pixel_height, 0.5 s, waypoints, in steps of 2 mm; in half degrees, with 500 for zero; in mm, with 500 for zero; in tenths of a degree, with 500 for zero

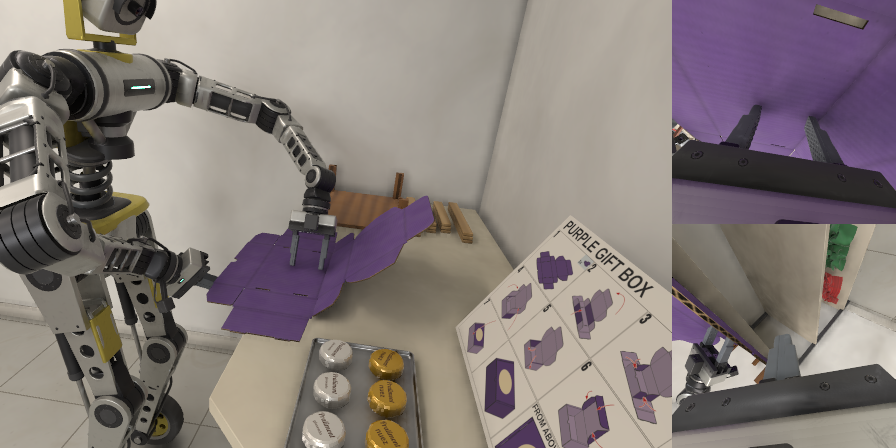R -217 499 852, 68 53 50, -64 76 8, 0. L -26 453 916, -6 88 -46, 99 0 -13, 59. Base. Camera 1311, 3 35 93, 100 -10 0

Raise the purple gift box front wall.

R227263435494507500500 L305265425499500500501 B500500500
